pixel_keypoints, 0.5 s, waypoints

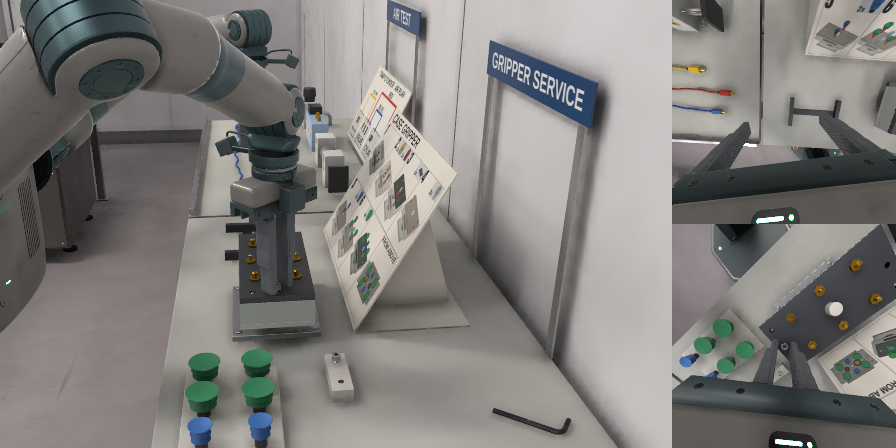R -88 85 1029, -1 93 38, 65 -28 71, 22. L -174 -144 1457, -2 92 38, 34 37 -87, 127. Base. Camera 584, 1 -92 -38

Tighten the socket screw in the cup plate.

R439471501448592500434575502 L415312501426412501409382501
